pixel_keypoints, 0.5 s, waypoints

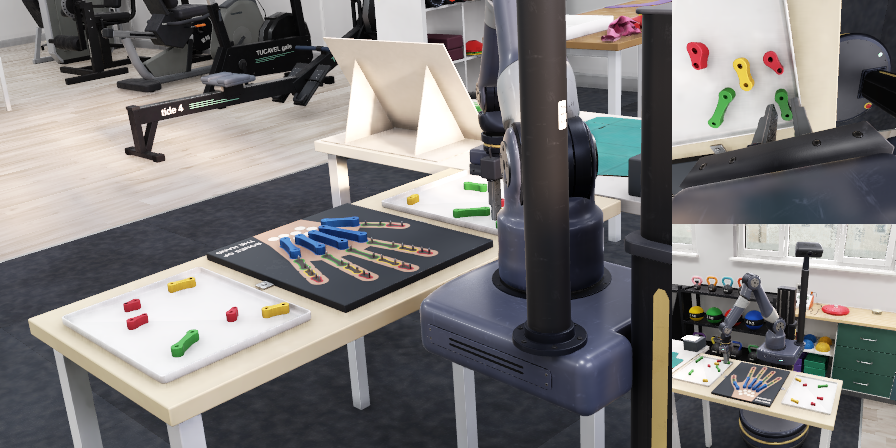R 302 -17 1675, 9 94 32, 72 16 -68, 23. Base. Camera 1375, -10 -94 -32

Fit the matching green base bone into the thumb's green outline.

R660391503 B500500500
